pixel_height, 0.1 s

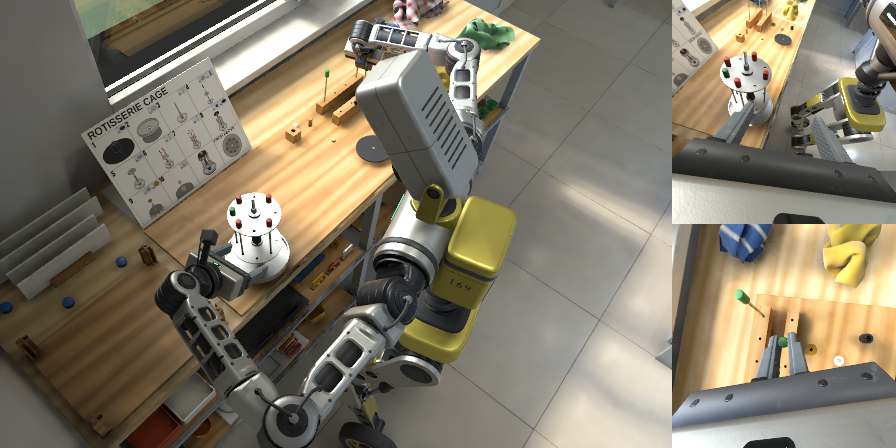R 170 1104 1405, 17 86 47, 94 0 -34, 12. L -123 964 591, 43 57 69, 85 0 -53, 80. Base. Camera 1276, 5 81 58, 100 -7 0

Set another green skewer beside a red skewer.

R367056205500500500488 L243259312 B500500500
